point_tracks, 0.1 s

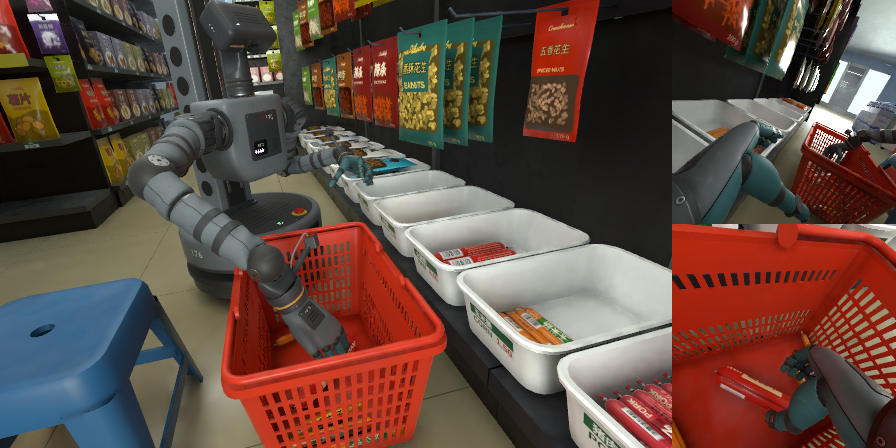R -25 236 681, -3 70 71, 83 41 -38, 60, tips 15 9 124, 21 84 126, 4 84 125, -12 85 122, -27 87 109. L 34 -132 1060, -32 74 -60, -80 12 58, 96, tips 15 12 123, 21 -106 124, 4 -106 125, -13 -107 122, -28 -104 102. Camera 591, -9 -92 -38
0: (322.0, 312.4, 0.596)
1: (305.5, 333.8, 0.696)
2: (339.1, 356.1, 0.666)
3: (0.015, 0.009, 0.124)
4: (0.021, 0.084, 0.126)
5: (0.004, 0.084, 0.125)
6: (-0.012, 0.085, 0.122)
7: (-0.027, 0.087, 0.109)
10: (357.5, 154.7, 1.131)
11: (330.9, 183.0, 1.094)
12: (362.5, 175.5, 1.026)
13: (0.015, 0.012, 0.123)
14: (0.021, -0.106, 0.124)
15: (0.004, -0.106, 0.125)
16: (-0.013, -0.107, 0.122)
17: (-0.028, -0.104, 0.102)

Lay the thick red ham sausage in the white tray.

0: (322.2, 315.4, 0.599)
1: (305.7, 336.2, 0.699)
2: (339.4, 358.7, 0.669)
5: (0.004, 0.085, 0.125)
7: (-0.028, 0.087, 0.110)
10: (357.5, 156.9, 1.134)
11: (330.9, 185.2, 1.097)
12: (362.4, 177.9, 1.029)
